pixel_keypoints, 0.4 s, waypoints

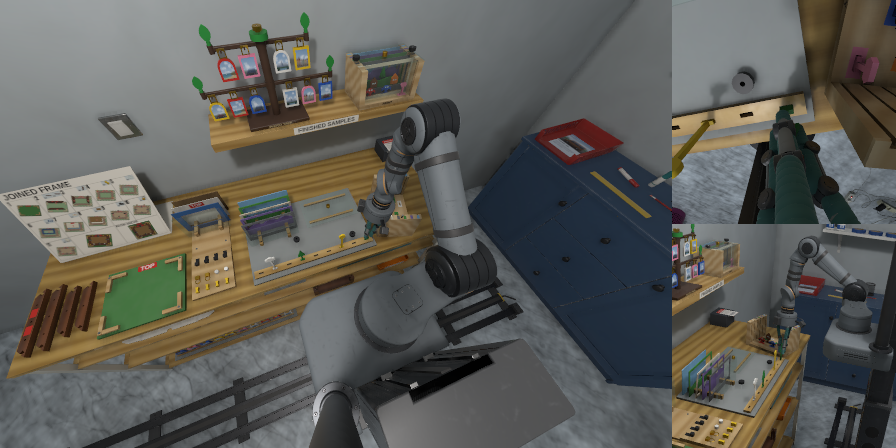R 130 39 912, -10 56 82, 64 -60 49, 11. Camera 863, 0 -54 -84

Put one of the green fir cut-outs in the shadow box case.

R547449372536483391539479384
